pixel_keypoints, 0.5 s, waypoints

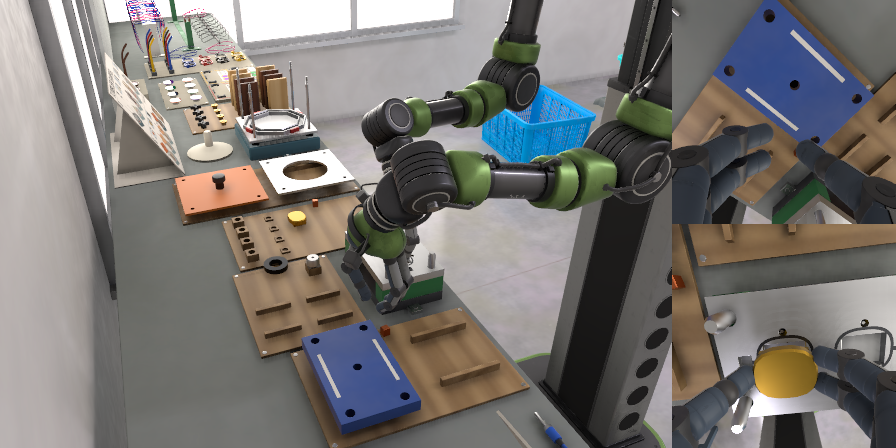R 124 39 1144, 3 85 53, -32 -49 81, 43, tips 0 -30 145, 12 30 146, -12 30 147. L 61 111 910, 3 85 52, -82 -28 50, 18, tips 0 18 145, 12 -17 146, -12 -17 146. Base. Camera 737, -3 -85 -52

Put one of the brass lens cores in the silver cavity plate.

R564455507568545511558526501t500516495i500487497m500486496 L539508500527599502550613499t500500500i500500500m500500500 B500500500
